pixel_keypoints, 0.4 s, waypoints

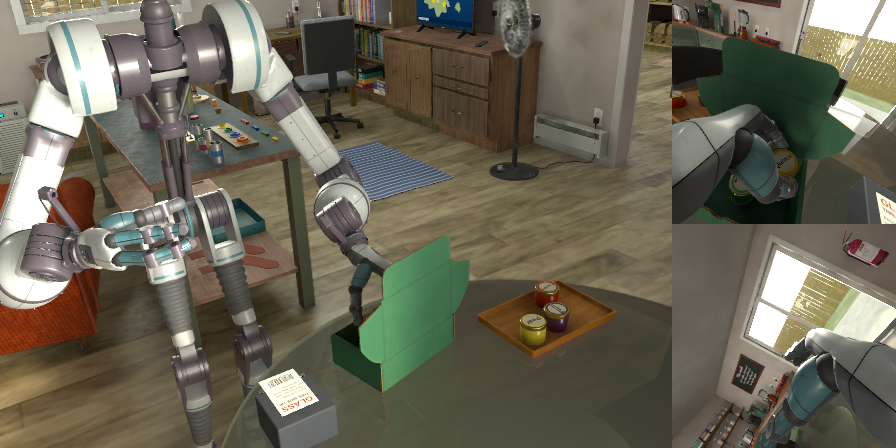R -247 -7 967, 93 -34 15, 27 34 -90, 119, tips 21 -14 152, 30 130 154, 6 130 155. L 83 200 1313, -14 95 -28, -96 -6 28, 49, tips 21 -23 153, 29 -92 154, 5 -93 155. Camera 881, -8 -90 -43

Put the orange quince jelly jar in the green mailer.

R266532500t500500500 L546590518527670517552674520t502468492i500521495m500513497
